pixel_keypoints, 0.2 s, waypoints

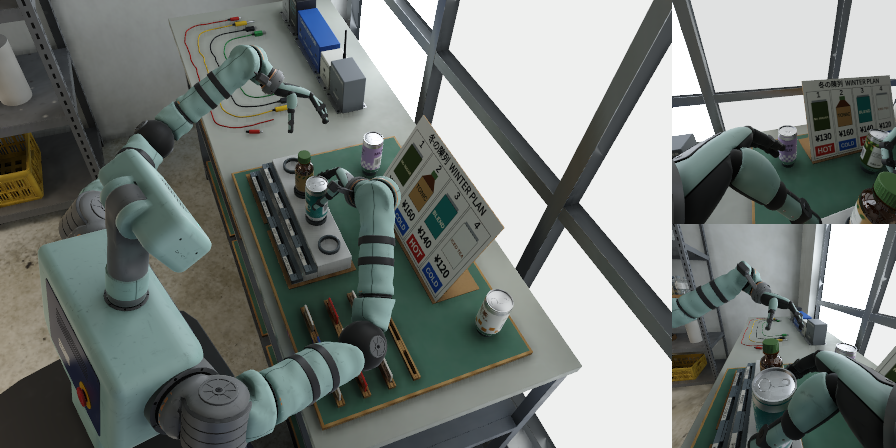R -37 -74 1260, -71 34 61, 15 -78 60, 77, tips 13 -5 104, 18 86 105, 4 83 106. L -69 -246 1365, 27 95 18, -90 31 -31, 80, tips 13 7 104, 18 -86 105, 4 -86 106. Base. Camera 1089, 4 -63 -78

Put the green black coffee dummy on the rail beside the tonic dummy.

R530413488486468491493423488t500500500i500498500m500500500 L467282474465365478501345484t500500500i500500500m500500500 B500500500
